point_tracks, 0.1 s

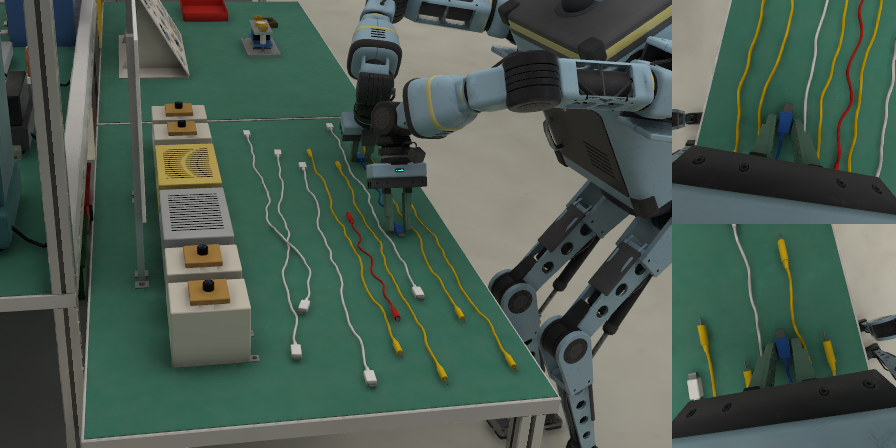R 56 -157 2214, -11 62 78, 98 -4 18, 23. L 123 2 1906, 4 100 2, -98 4 -20, 23. Base. Camera 868, 5 -89 -45
0: (367.0, 117.6, 2.121)
1: (350.6, 154.7, 2.211)
2: (368.7, 154.1, 2.218)
10: (395.2, 162.9, 1.904)
11: (386.9, 224.2, 1.902)
12: (407.8, 223.3, 1.910)
base: (0.000, 0.000, 0.000)

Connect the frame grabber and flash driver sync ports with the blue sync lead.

0: (366.8, 118.9, 2.122)
1: (350.4, 156.0, 2.212)
2: (368.5, 155.4, 2.219)
10: (395.3, 164.3, 1.905)
11: (387.0, 225.5, 1.903)
12: (407.9, 224.6, 1.912)
